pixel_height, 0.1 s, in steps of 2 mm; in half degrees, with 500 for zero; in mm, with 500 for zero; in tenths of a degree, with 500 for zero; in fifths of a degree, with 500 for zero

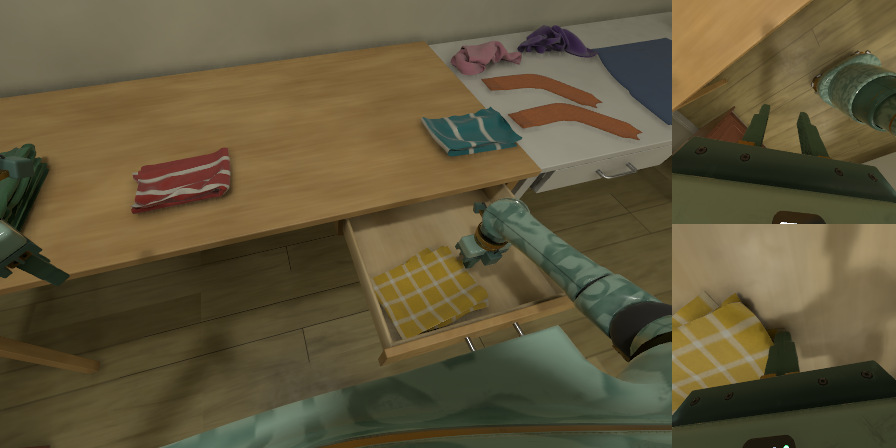R 352 701 348, 1 100 0, 97 -1 25, 0. L -433 402 189, -1 100 0, 86 0 -50, 39. Base. Head -15 56. Camera 1394, 0 83 56, 100 0 0

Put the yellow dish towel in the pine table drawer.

R466260346500500500501 L046268496
